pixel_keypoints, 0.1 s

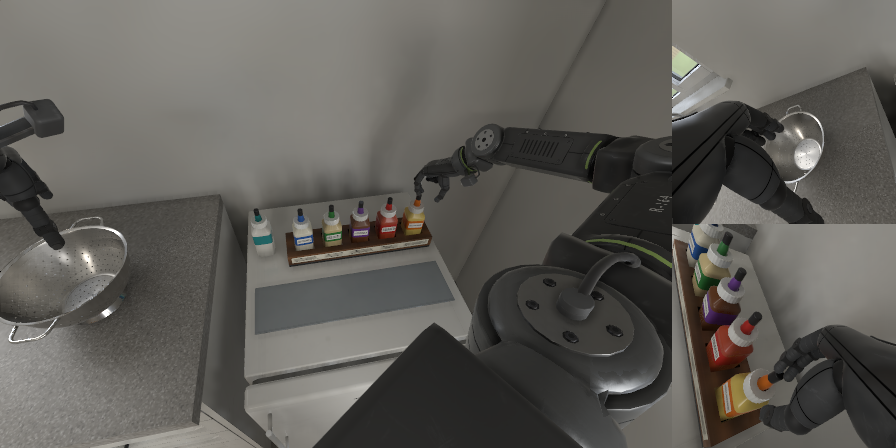R 235 -75 758, 0 68 73, -77 -47 44, 33, tips 12 16 104, 20 62 105, 5 62 105, -9 34 52, -19 34 48. L -329 -10 340, 0 68 73, 67 54 -51, 81, tips 13 10 103, 18 -89 104, 3 -90 105, -11 -90 102, -24 -88 86. Base. Head -42 47. Camera 690, 0 -68 -73

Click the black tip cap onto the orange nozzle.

R602400514602467510580452515t501500500i500500500m500500500r500500501l500500500 L125337502220524501204453501 B500500500 E500499
